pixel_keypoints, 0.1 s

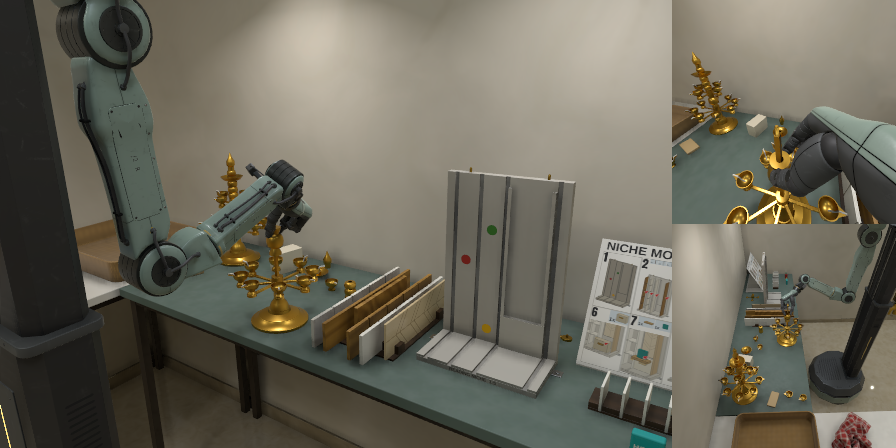R -159 17 1410, -45 69 57, 59 -24 77, 10, tips 21 36 149, 21 76 150, 9 54 76, -13 51 68. Base. Camera 1484, -3 -96 -29

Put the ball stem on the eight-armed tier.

R458479507438527509442524504t502516496i502485496m500500500r500500501 B500500500
